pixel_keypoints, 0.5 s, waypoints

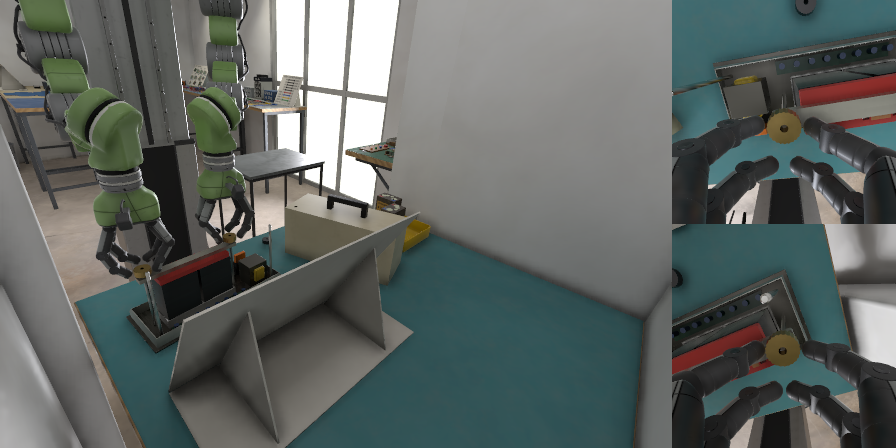R -359 72 591, -7 89 45, -87 16 -46, 30, tips 19 -23 146, 18 23 146, -18 9 142, -18 -9 142. L -245 18 714, -7 89 45, -77 24 -59, 31, tips 18 23 146, 18 -24 146, -18 -12 143, -18 13 144. Base. Camera 494, 7 -89 -45

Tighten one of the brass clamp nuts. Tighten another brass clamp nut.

R284470483312549505284572464t500500500i500501500m500514504r500486504 L380436485379523470392505501t500500501i500500500m500489503r500510503 B500500500
